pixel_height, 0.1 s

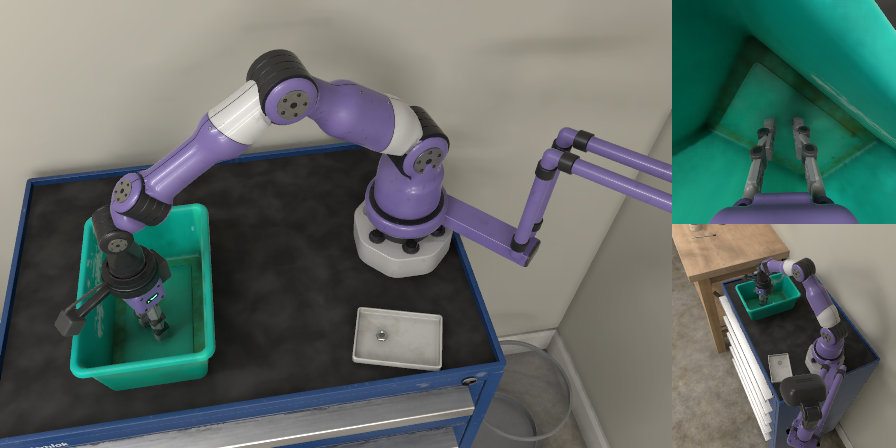R -250 781 460, 0 100 0, -76 0 65, 20. Camera 801, 0 77 63, 100 0 0

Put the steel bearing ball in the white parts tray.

R152323019500500500490
